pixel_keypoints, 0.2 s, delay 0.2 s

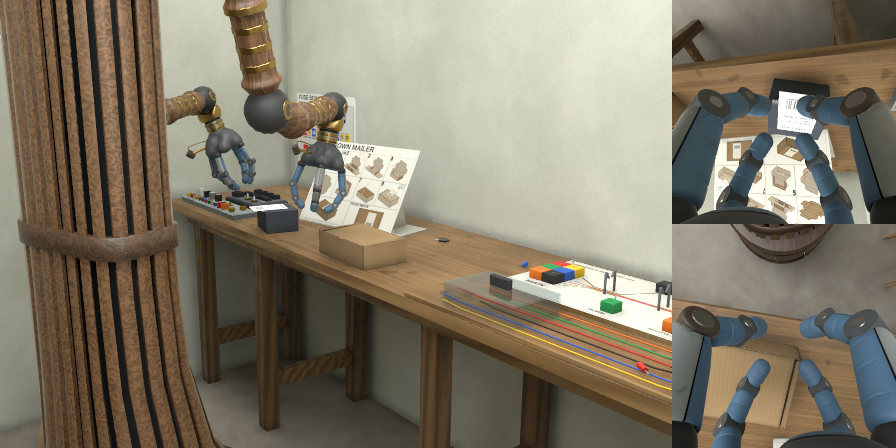R -60 -52 2117, -18 98 6, -1 -6 100, 55, tips 0 -37 178, 36 0 178, 0 37 178, -36 0 178. L -307 -136 2399, 38 89 24, -87 25 42, 45, tips 0 32 179, 32 0 179, 0 -32 179, -32 0 179. Base. Camera 594, -1 -97 -23

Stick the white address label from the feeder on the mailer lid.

R526407500515469501515469497t500500501i502500501m500501501r499500501 L393379505399433511417425508t500500500i500500500m500500500r500500500 B500500500
